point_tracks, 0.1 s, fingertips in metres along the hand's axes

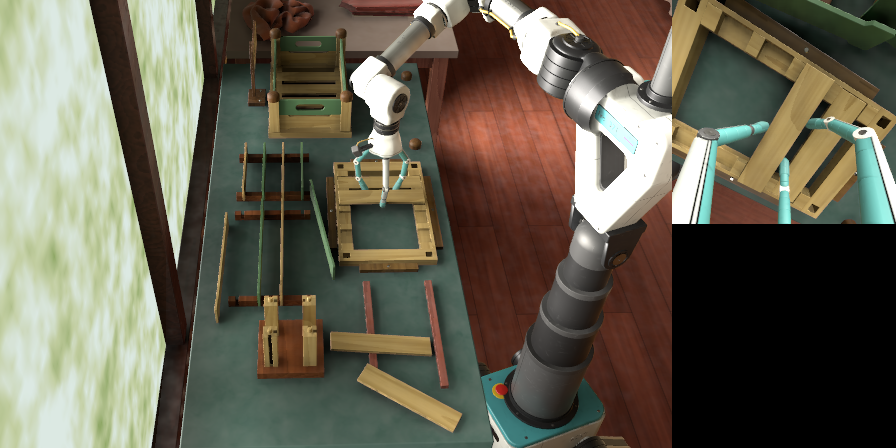R 113 -75 1915, -1 72 69, -5 -69 72, 66, tips 0 -33 200, 37 22 199, -36 22 199. Base. Camera 1328, 2 -71 -71
0: (383.2, 155.4, 1.832)
1: (382.1, 204.7, 1.884)
2: (379.0, 181.7, 1.946)
3 thumb: (0.000, -0.033, 0.200)
4 index: (0.037, 0.022, 0.199)
5 middle: (-0.036, 0.022, 0.199)
base: (0.000, 0.000, 0.000)

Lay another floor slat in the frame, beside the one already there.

0: (383.1, 157.0, 1.835)
1: (382.0, 205.7, 1.888)
2: (379.0, 183.7, 1.948)
3 thumb: (0.000, -0.029, 0.200)
4 index: (0.036, 0.021, 0.199)
5 middle: (-0.036, 0.020, 0.199)
